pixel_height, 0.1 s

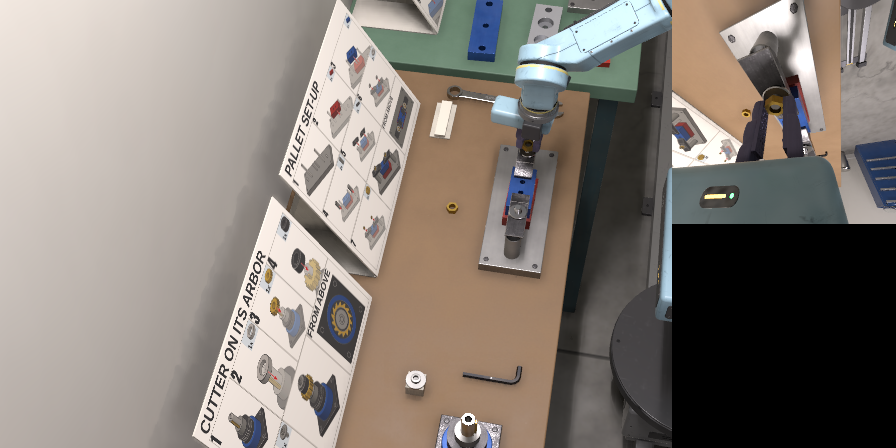R 248 1500 1248, 0 100 0, 93 0 -36, 18. Base. Camera 1617, -6 81 59, 100 7 0

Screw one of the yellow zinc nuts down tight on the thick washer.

R532144117500550500482 B500500500
